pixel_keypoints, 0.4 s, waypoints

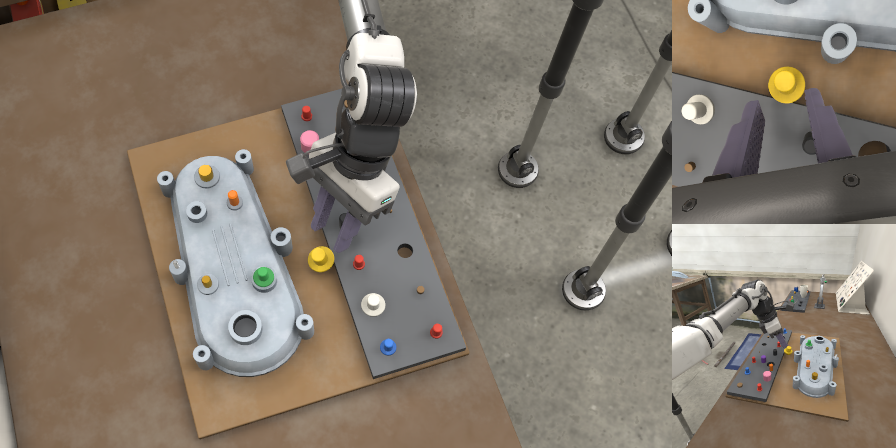R -6 10 1161, -25 69 68, -67 -63 38, 34. Base. Camera 1134, -1 -42 -91

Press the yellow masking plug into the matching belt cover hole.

R510426510500546508472507508 B500500500
